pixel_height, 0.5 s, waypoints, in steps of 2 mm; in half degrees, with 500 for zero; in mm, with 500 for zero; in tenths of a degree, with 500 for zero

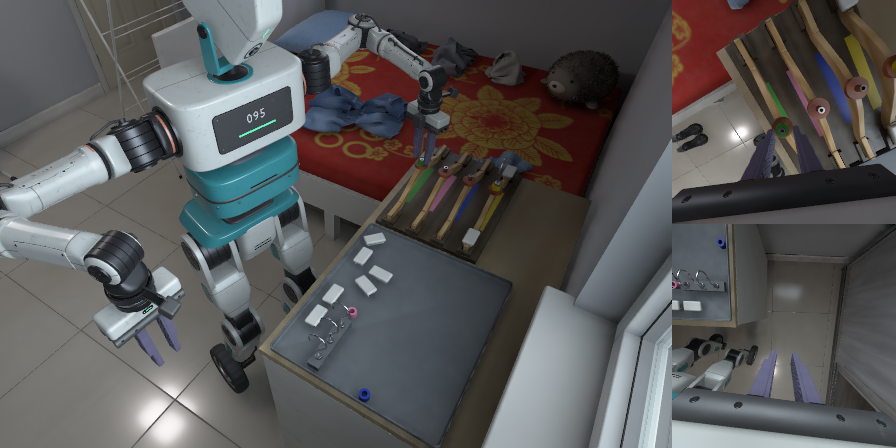R -322 744 430, 0 100 0, -62 0 -78, 26. L 255 860 1165, 1 100 0, 60 -1 -80, 33. Base. Camera 1772, -1 70 71, 100 2 0

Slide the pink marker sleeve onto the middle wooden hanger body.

R164350514 L419171464500500500500 B500500500
